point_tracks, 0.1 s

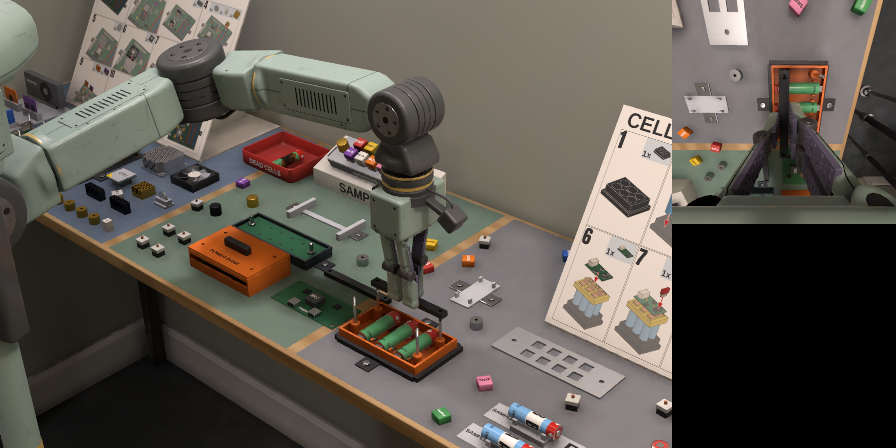R 94 81 1432, 5 87 49, -70 38 -60, 11. Base. Camera 856, -5 -87 -49
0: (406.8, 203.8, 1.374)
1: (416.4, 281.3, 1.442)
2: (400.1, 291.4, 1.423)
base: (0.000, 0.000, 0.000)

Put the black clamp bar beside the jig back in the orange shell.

0: (406.8, 208.6, 1.377)
1: (413.5, 287.6, 1.442)
2: (403.1, 294.0, 1.430)
